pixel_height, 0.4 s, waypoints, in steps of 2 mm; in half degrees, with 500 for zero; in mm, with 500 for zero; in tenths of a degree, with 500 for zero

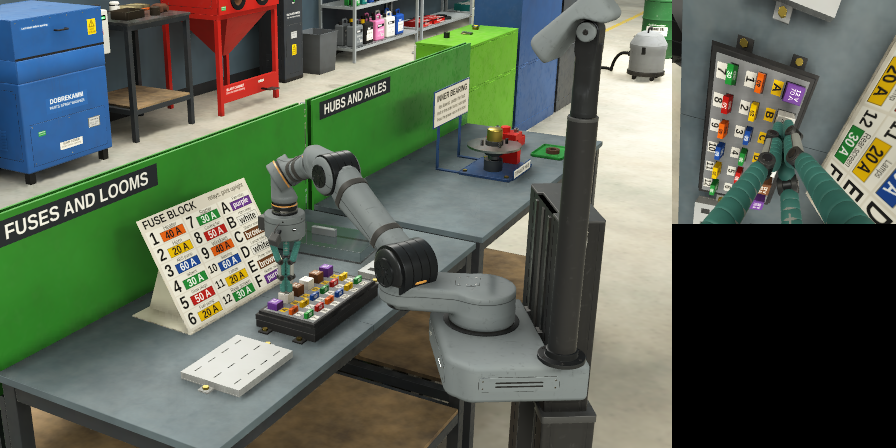R -127 972 2177, 0 100 -1, -87 0 -49, 2. Base. Camera 1875, 0 35 94, 100 0 0

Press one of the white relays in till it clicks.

R285295439502500500498 B500500500
